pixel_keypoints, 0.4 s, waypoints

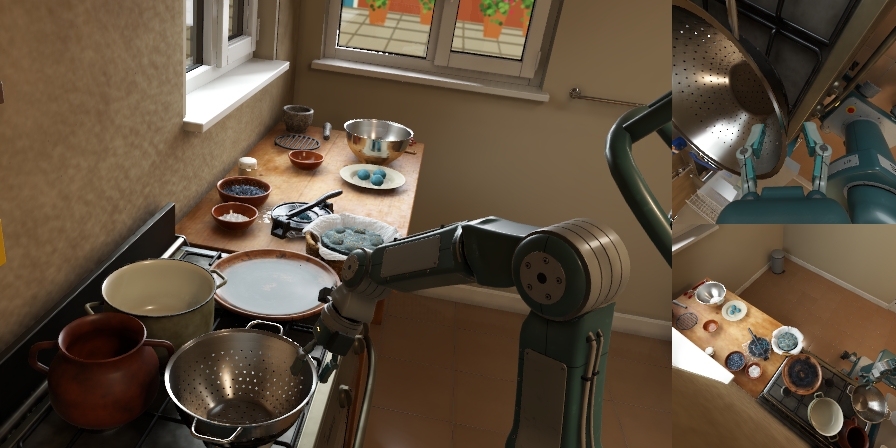R -43 245 1050, -47 83 28, 84 33 43, 42. Base. Camera 802, 10 -90 -43

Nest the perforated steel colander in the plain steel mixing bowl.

R508635500467717509479722492
